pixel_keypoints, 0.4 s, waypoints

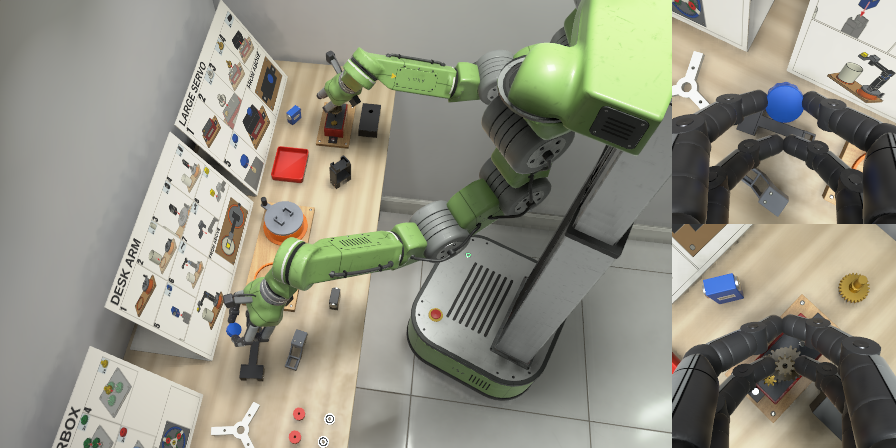R -10 -330 1549, -29 6 96, 81 -52 28, 0, tips 18 -7 146, 18 6 146, -18 15 146, -18 -14 147. L -188 209 1184, -49 56 67, -27 -83 49, 23, tips 18 20 146, 18 -19 146, -18 -7 142, -18 7 142. Base. Camera 1276, -3 -50 -86

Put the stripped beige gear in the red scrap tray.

R505298492486323491493315493t500502498i500496498m500496499r500505499 L431611500406643497408663503t500489496i502516494m500502500r500498499 B500500500
